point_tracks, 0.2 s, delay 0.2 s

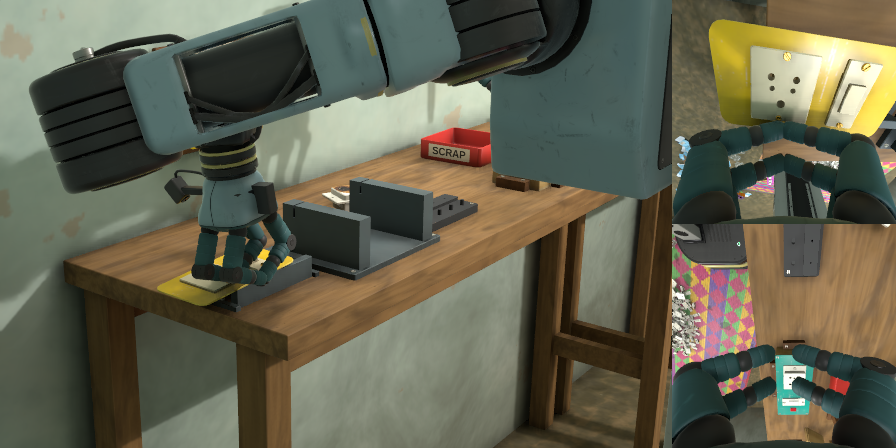R 264 -176 1502, 0 95 31, -79 -19 59, 14, tips 19 -15 109, 19 15 109, -19 15 109, -19 -15 110. L -92 72 1110, 13 94 30, 53 -32 78, 0, tips 19 4 108, 19 -5 108, -19 -5 108, -19 5 108. Base. Camera 434, 0 -95 -31
0: (519.0, 21.0, 1.465)
1: (524.6, 104.8, 1.492)
2: (504.2, 102.0, 1.511)
3: (0.019, -0.015, 0.109)
4: (0.019, 0.015, 0.109)
5: (-0.019, 0.015, 0.109)
6: (-0.019, -0.015, 0.110)
10: (232.1, 183.9, 1.074)
11: (255.6, 285.8, 1.118)
12: (244.7, 292.7, 1.102)
13: (0.019, 0.004, 0.108)
14: (0.019, -0.005, 0.108)
15: (-0.019, -0.005, 0.108)
16: (-0.019, 0.005, 0.108)
base: (0.000, 0.000, 0.000)

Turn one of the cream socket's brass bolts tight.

0: (518.9, 20.8, 1.464)
1: (524.4, 104.6, 1.491)
2: (504.2, 101.8, 1.511)
5: (-0.019, 0.016, 0.109)
10: (228.6, 184.7, 1.071)
11: (250.7, 290.1, 1.107)
12: (233.7, 294.4, 1.098)
13: (0.019, -0.006, 0.099)
14: (0.019, 0.010, 0.094)
15: (-0.019, 0.011, 0.094)
16: (-0.019, -0.010, 0.094)
